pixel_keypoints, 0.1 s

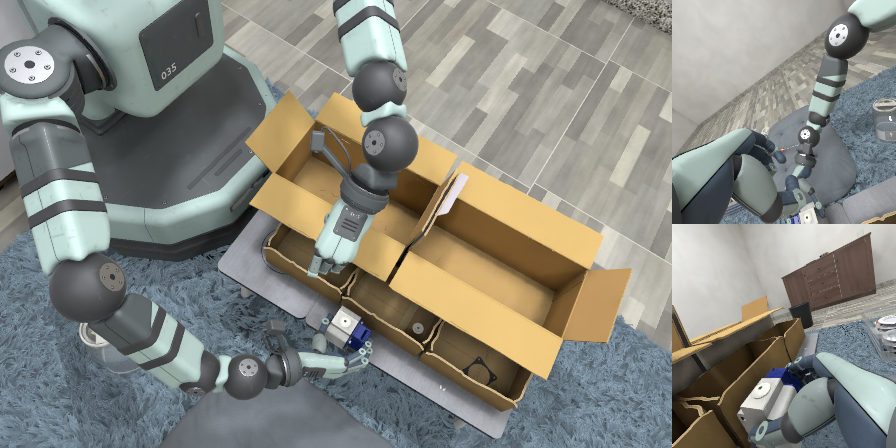R 22 192 925, 46 -53 71, 84 52 -16, 68, tips 13 -1 104, 18 79 105, 3 80 105, -10 80 102. L -26 45 752, -30 39 87, 29 -83 48, 10, tips 15 -23 90, 15 -56 91, 5 -37 62, -8 -34 55. Camera 1175, 10 -45 -89

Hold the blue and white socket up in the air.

R478733500495643499528675502t500504500i500498500m500495500r500495500 L507496500484530501477561498t500500500i499500500m500500500r500500500
